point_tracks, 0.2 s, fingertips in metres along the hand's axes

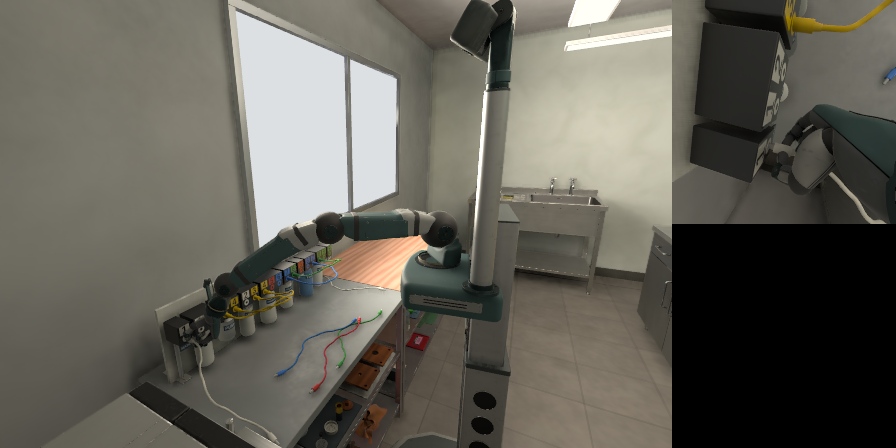R -469 375 998, -82 53 -20, 34 75 56, 1, tips 16 36 106, 18 59 107, 7 45 63. Base. Camera 768, -4 -97 -25
0: (220.3, 319.4, 1.022)
1: (184.1, 340.2, 0.992)
2: (188.1, 343.8, 1.004)
3 thumb: (0.016, 0.036, 0.106)
4 index: (0.018, 0.059, 0.107)
5 middle: (0.007, 0.045, 0.063)
base: (0.000, 0.000, 0.000)

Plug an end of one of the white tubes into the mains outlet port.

0: (218.5, 318.2, 1.026)
1: (182.4, 338.7, 0.996)
2: (186.3, 342.1, 1.007)
3 thumb: (0.021, 0.056, 0.093)
4 index: (0.022, 0.040, 0.095)
5 middle: (0.007, 0.044, 0.064)
